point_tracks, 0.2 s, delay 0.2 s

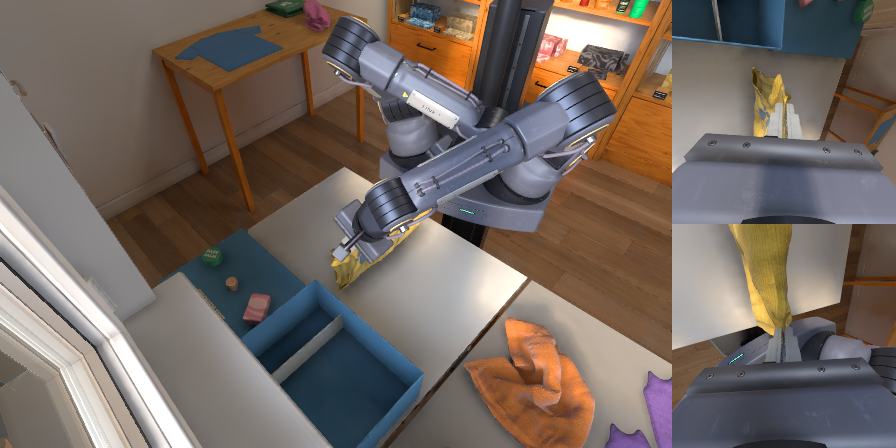R 229 -103 970, -30 35 89, -63 -77 9, 3. L 24 48 841, -29 35 89, -63 -77 10, 4. Base. Camera 814, -6 -69 -72
0: (457.8, 155.8, 0.863)
1: (432.6, 184.0, 0.969)
2: (426.4, 176.7, 0.971)
10: (366.9, 225.9, 0.734)
11: (342.7, 241.3, 0.842)
12: (349.8, 250.0, 0.840)
base: (0.000, 0.000, 0.000)

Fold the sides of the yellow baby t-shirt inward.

0: (470.8, 177.4, 0.870)
1: (443.1, 201.7, 0.976)
2: (437.7, 195.1, 0.977)
10: (383.3, 251.4, 0.741)
11: (356.3, 262.2, 0.849)
12: (362.7, 270.3, 0.847)
